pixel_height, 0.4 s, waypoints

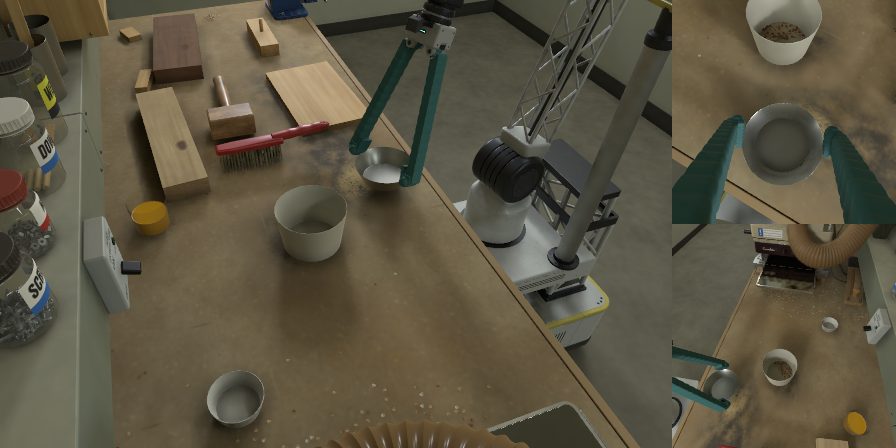R 104 702 932, -29 92 -26, -67 0 74, 131. Camera 775, 0 69 72, 100 0 0

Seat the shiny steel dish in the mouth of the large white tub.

R380137144500496500494
